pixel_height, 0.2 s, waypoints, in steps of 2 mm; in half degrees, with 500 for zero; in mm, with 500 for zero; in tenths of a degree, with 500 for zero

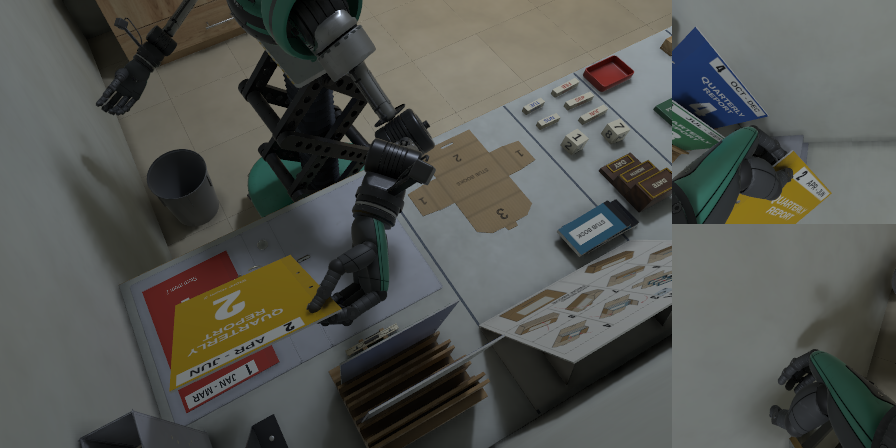R -643 910 867, -25 -25 -94, -65 76 -3, 30, tips 15 24 124, 21 70 125, 4 70 125, -12 70 121, -27 72 109. L -51 567 185, -80 -8 -59, -46 -54 70, 0, tips 16 -44 122, 21 -55 125, 1 -53 124, -12 -51 121, -28 -53 109. Base. Camera 1824, -4 88 47, 100 5 0

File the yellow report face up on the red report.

R104098457500500500501t500499500i500501501r500499500l500500500 L290313593521503513500t504461474i498528484m503510495r500505498l500500500 B500500500
